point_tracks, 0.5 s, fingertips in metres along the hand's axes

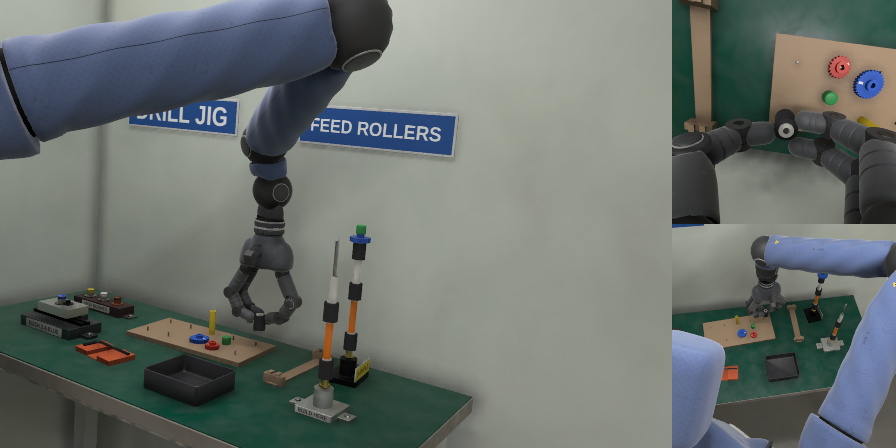R -148 194 1298, -10 98 14, -91 -15 39, 15, tips 0 -20 158, 15 20 160, -15 16 159. Camera 441, 9 -99 -13
0: (265.6, 261.4, 1.281)
1: (268.4, 321.9, 1.292)
2: (253.2, 318.4, 1.305)
3 thumb: (0.000, -0.020, 0.158)
4 index: (0.015, 0.020, 0.160)
5 middle: (-0.015, 0.016, 0.159)

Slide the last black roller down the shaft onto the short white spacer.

0: (281.9, 222.2, 1.202)
1: (283.3, 286.8, 1.213)
2: (268.7, 283.6, 1.225)
3 thumb: (0.000, -0.018, 0.157)
4 index: (0.015, 0.016, 0.159)
